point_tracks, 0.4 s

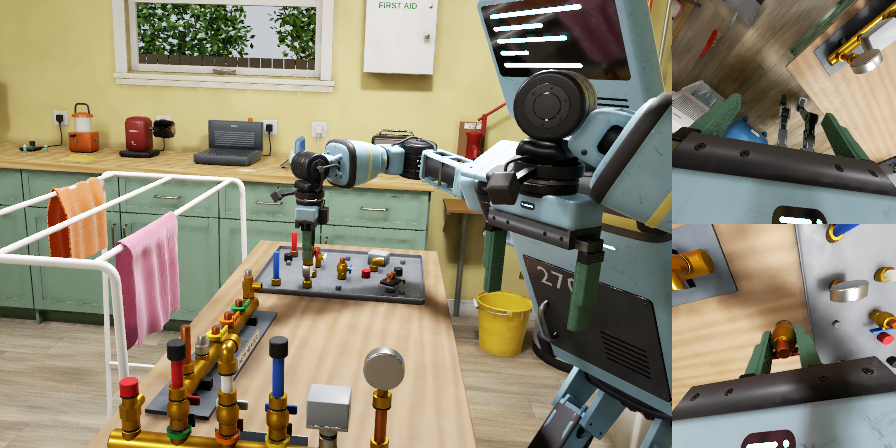R -66 69 1428, -3 97 25, 13 -24 96, 30. L 215 82 652, -3 97 25, -50 -23 84, 110. Base. Camera 556, 4 -97 -25
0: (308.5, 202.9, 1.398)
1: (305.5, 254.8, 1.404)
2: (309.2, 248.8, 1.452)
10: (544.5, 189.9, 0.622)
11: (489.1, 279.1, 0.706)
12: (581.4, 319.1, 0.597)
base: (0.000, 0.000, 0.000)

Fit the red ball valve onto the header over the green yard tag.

0: (281.4, 198.4, 1.317)
1: (278.9, 252.7, 1.329)
2: (282.8, 247.9, 1.365)
10: (544.7, 190.1, 0.622)
11: (489.3, 279.2, 0.706)
12: (581.6, 319.4, 0.597)
